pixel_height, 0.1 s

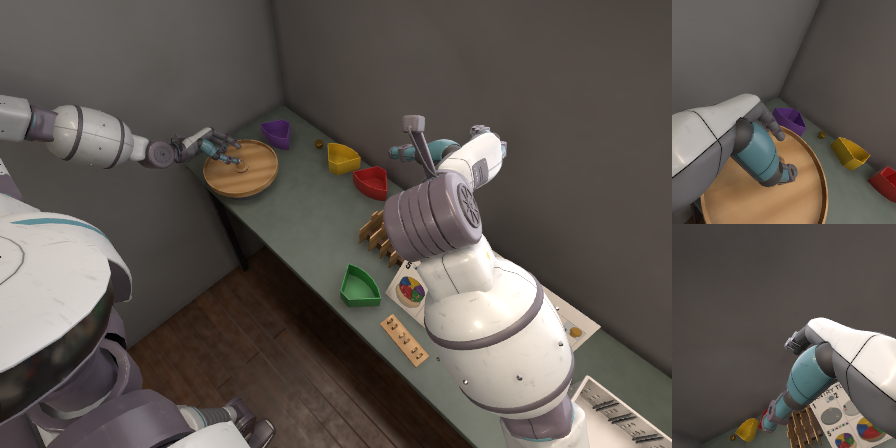R 165 439 464, -21 54 82, 97 -1 25, 119, tips 21 -14 152, 30 130 154, 6 130 154. L -344 893 914, 81 59 4, 7 -3 -100, 31, tips 21 -23 153, 21 -93 155, 9 -54 93. Base. Camera 1024, -1 82 57, 100 1 0

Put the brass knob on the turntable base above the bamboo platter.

R438144586t500500500i500500500m500500500 L234151132500500500506t500505501i501493501m499499507 B500500500
